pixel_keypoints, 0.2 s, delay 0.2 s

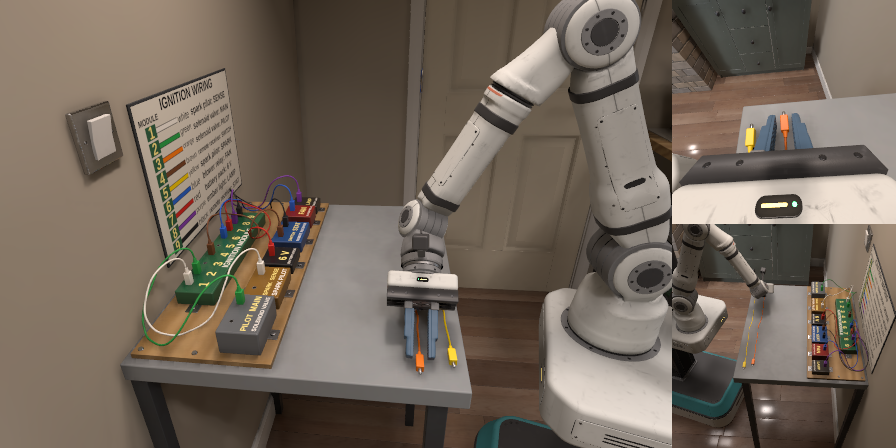R 130 194 656, -11 88 -46, -99 -5 14, 22. Base. Camera 1350, -4 -89 -46

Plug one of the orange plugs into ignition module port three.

R584585505595696505569693505 B500500500
